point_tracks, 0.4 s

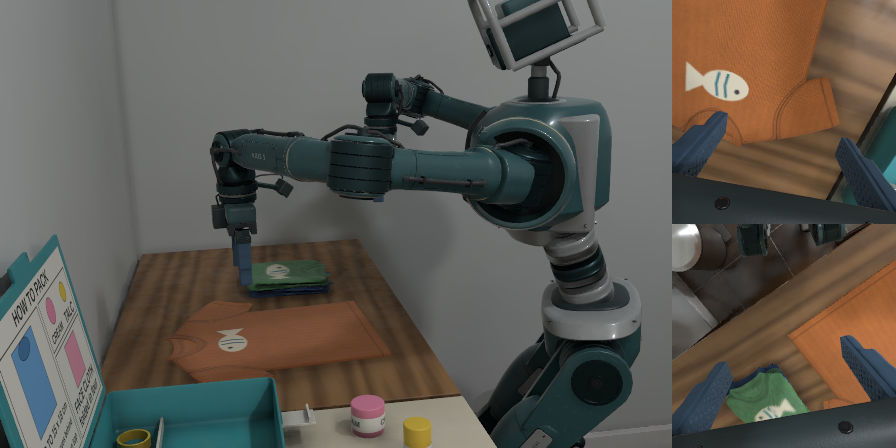R 96 -70 1607, 3 97 25, -21 25 -95, 100. L -162 76 1342, 3 97 25, 22 24 -95, 100. Base. Camera 579, -3 -97 -24
0: (380.4, 131.6, 1.577)
1: (385.8, 183.6, 1.663)
2: (377.0, 195.6, 1.550)
10: (237.0, 199.5, 1.312)
11: (245.1, 277.7, 1.285)
12: (237.8, 257.4, 1.399)
base: (0.000, 0.000, 0.000)

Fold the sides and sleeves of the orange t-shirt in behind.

0: (377.7, 150.8, 1.534)
1: (380.2, 203.6, 1.618)
2: (377.7, 216.6, 1.509)
10: (227.1, 206.6, 1.317)
11: (234.9, 284.0, 1.294)
12: (228.8, 264.5, 1.400)
